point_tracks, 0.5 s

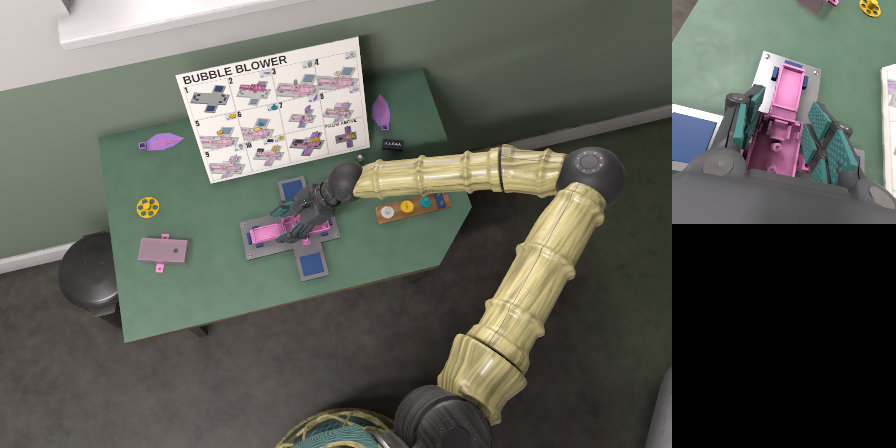R -122 4 1435, -64 41 65, -24 -91 33, 55. Base. Camera 2141, 0 -35 -94
0: (314.9, 203.1, 1.357)
1: (287.5, 238.9, 1.423)
2: (280.9, 210.4, 1.448)
base: (0.000, 0.000, 0.000)

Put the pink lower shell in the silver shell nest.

0: (314.8, 203.1, 1.360)
1: (287.4, 237.8, 1.427)
2: (281.2, 211.7, 1.450)
